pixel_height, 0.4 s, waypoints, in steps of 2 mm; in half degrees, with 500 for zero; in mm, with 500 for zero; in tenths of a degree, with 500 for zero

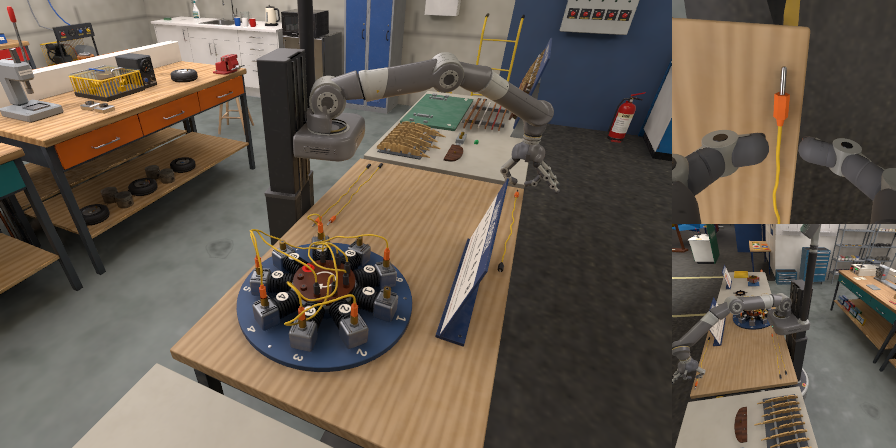R 721 742 1386, 3 100 -1, 91 -3 -42, 24, tips 0 -25 158, 30 124 157, 0 22 160, -30 125 157. Base. Camera 1644, 0 56 83, 100 0 0

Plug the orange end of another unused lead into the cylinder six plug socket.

R516195422500502499499t500500500i500500500m500500500r500500500 B500500500
